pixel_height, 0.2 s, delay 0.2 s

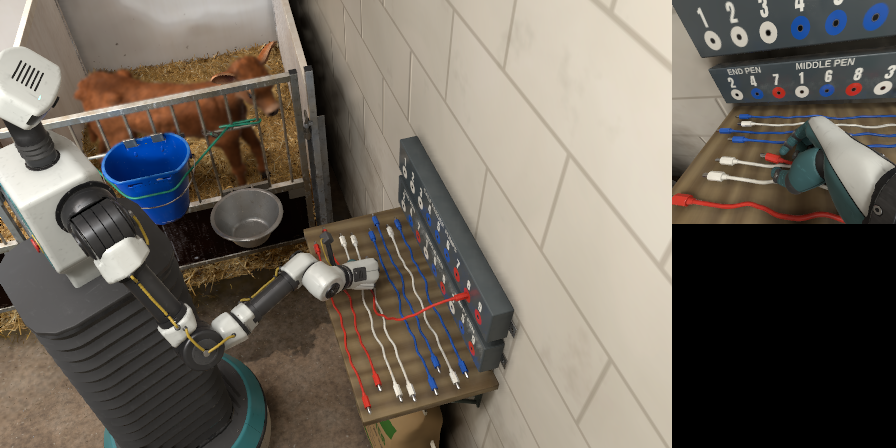R -2 1299 1031, -6 73 68, 100 0 8, 11, tips 15 29 124, 15 65 125, 6 44 74, -10 40 66, -22 39 59. Base. Camera 1350, -4 74 67, 100 5 0

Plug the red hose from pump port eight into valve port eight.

R364262041500504500501t500500500i500500500m500500500r500500500l501500500
